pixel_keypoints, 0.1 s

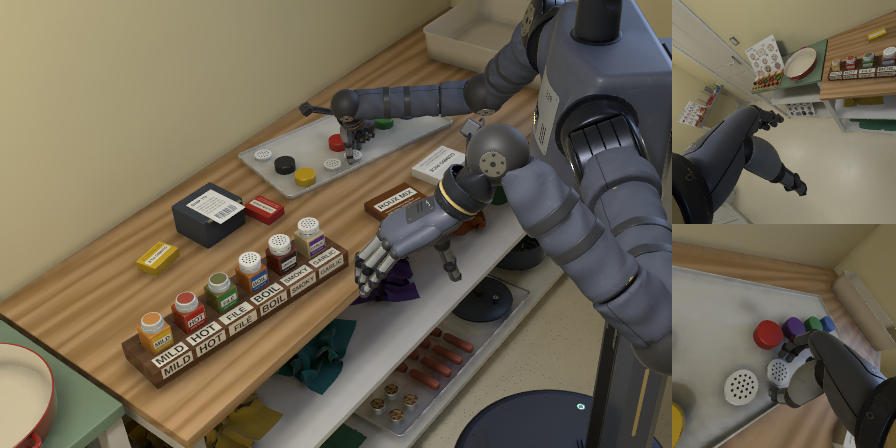R 43 -180 2221, 7 79 61, 20 -61 77, 47, tips 15 15 124, 24 77 125, 6 78 125, -10 40 66, -22 39 60. L 98 68 1173, 6 79 61, 100 -4 -5, 96, tips 15 12 123, 21 -106 124, 4 -106 125, -13 -107 122, -28 -104 102. Base. Camera 1238, -6 -79 -61

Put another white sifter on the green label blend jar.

R513332502514403503518384500t500504500i500495500m500495500r500501499l500500500 L571466500
